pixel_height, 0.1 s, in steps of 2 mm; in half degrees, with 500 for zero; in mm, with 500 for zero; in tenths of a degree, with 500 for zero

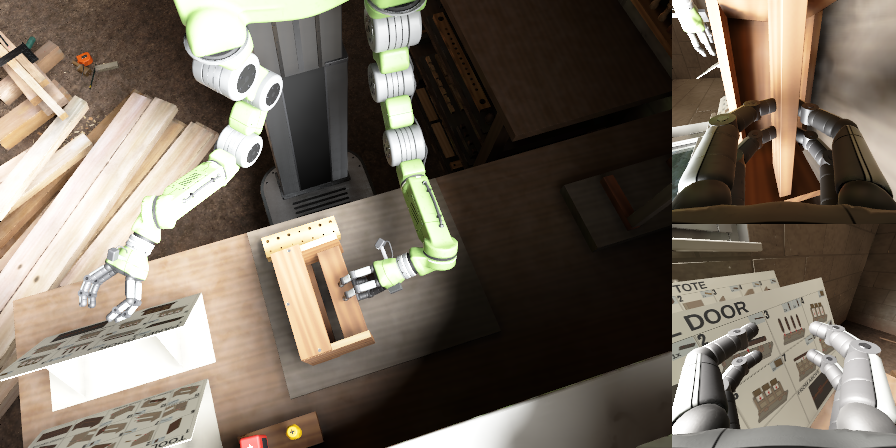R -551 1156 275, -46 16 -88, -89 -1 46, 56, tips 19 -36 146, 18 36 147, -18 36 147, -18 -35 146. L 3 1283 348, -88 40 -27, 38 92 12, 11, tips 19 13 146, 18 -14 145, -18 -14 145, -18 13 146. Base. Camera 2208, -2 92 38, 100 2 0

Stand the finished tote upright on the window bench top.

R101308526500500500499t500500500i500500500m500500499r500499500 L345288474504500484489t500462474i500548463m500547464r500451461 B500500500
